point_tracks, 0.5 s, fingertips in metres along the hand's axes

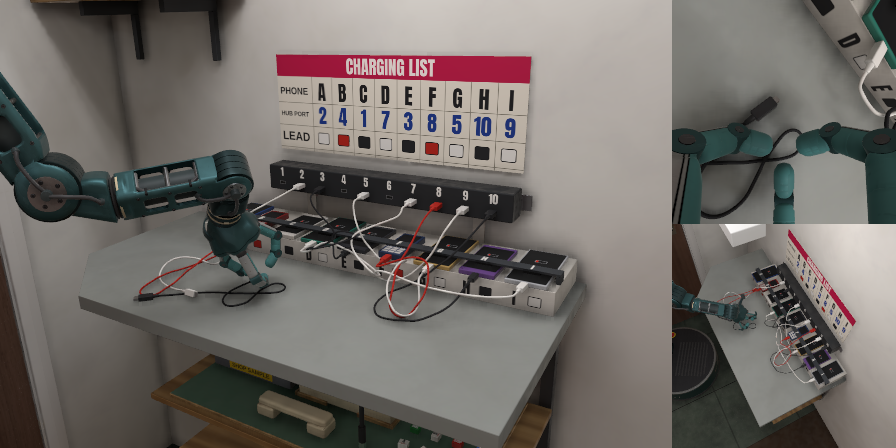R -134 94 1153, 42 70 58, 87 -13 -47, 25, tips 0 -20 136, 18 10 136, -18 10 137. Base. Camera 491, -3 -94 -33
0: (230.2, 228.5, 1.084)
1: (253.7, 274.2, 1.163)
2: (273.1, 272.0, 1.142)
3 thumb: (0.000, -0.020, 0.136)
4 index: (0.018, 0.010, 0.136)
5 middle: (-0.018, 0.010, 0.137)
base: (0.000, 0.000, 0.000)

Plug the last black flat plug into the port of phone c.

0: (230.3, 226.6, 1.096)
1: (252.7, 272.7, 1.174)
2: (271.6, 270.8, 1.154)
3 thumb: (0.000, -0.019, 0.136)
4 index: (0.016, 0.010, 0.136)
5 middle: (-0.016, 0.009, 0.136)
